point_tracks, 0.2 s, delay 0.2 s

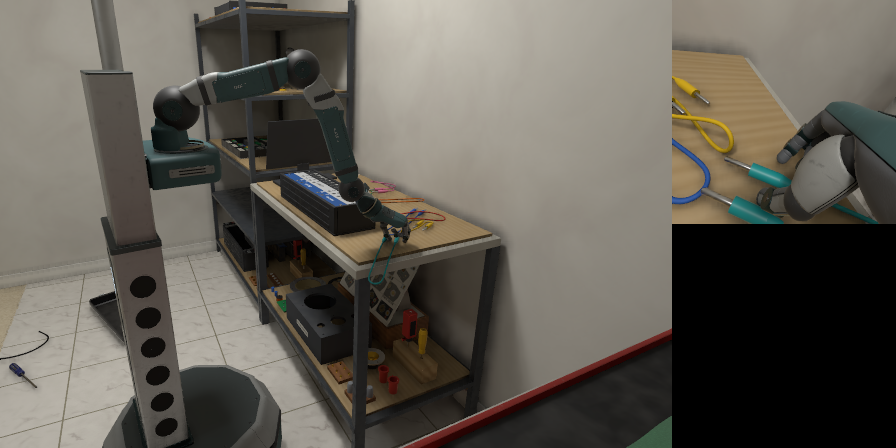R 193 46 1399, 18 72 67, 93 9 -35, 20, tips 15 23 124, 15 71 126, 6 43 74. Base. Camera 1339, 0 -94 -35
0: (392.5, 209.6, 1.318)
1: (389.9, 236.8, 1.406)
2: (402.1, 238.1, 1.393)
3: (0.015, 0.023, 0.124)
4: (0.015, 0.071, 0.126)
5: (0.006, 0.043, 0.074)
base: (0.000, 0.000, 0.000)

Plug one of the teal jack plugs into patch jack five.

0: (392.4, 211.4, 1.321)
1: (389.7, 238.6, 1.408)
2: (402.1, 239.9, 1.394)
3: (0.015, 0.022, 0.124)
4: (0.015, 0.071, 0.125)
